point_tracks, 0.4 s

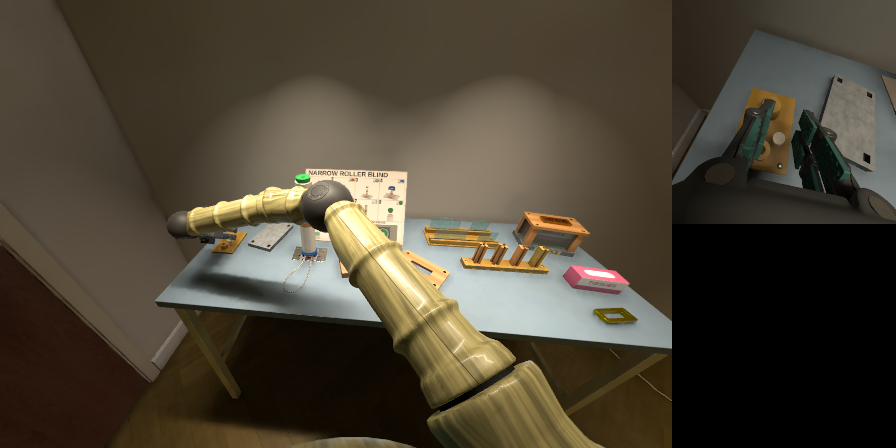R -438 37 907, 10 14 99, 99 8 -11, 34. Head -11 34. Camera 609, 0 -83 -56
0: (207.3, 228.7, 0.789)
1: (220.6, 231.5, 0.910)
2: (233.2, 232.7, 0.904)
head: (-0.191, 0.592)

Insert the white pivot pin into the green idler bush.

0: (208.2, 230.3, 0.795)
1: (221.3, 232.9, 0.916)
2: (233.8, 234.0, 0.910)
